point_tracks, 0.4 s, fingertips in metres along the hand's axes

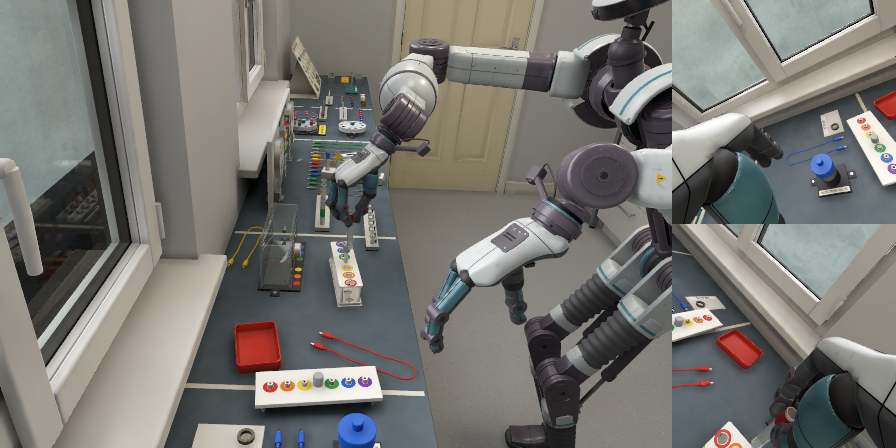R 35 -17 1206, -8 87 48, -92 13 -38, 4, tips 22 45 152, 34 70 154, 9 69 154. L 199 141 741, -4 88 47, 94 -13 32, 119, tips 22 14 152, 30 -130 154, 6 -130 154. Base. Camera 777, 4 -88 -48
0: (355.2, 167.3, 1.149)
1: (354.9, 214.8, 1.211)
2: (345.5, 216.1, 1.202)
3 thumb: (0.022, 0.045, 0.152)
4 index: (0.034, 0.070, 0.154)
5 middle: (0.009, 0.069, 0.154)
10: (490.9, 250.0, 0.684)
11: (516.4, 313.4, 0.763)
12: (432.4, 332.0, 0.719)
13 thumb: (0.022, 0.014, 0.152)
14 index: (0.030, -0.130, 0.154)
15 middle: (0.006, -0.130, 0.154)
base: (0.000, 0.000, 0.000)

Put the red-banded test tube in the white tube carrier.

0: (355.9, 179.9, 1.122)
1: (354.5, 228.1, 1.183)
2: (346.3, 229.0, 1.176)
3 thumb: (0.023, 0.056, 0.149)
4 index: (0.033, 0.064, 0.152)
5 middle: (0.008, 0.064, 0.152)
10: (491.1, 249.7, 0.684)
11: (516.4, 313.2, 0.763)
12: (432.4, 331.6, 0.719)
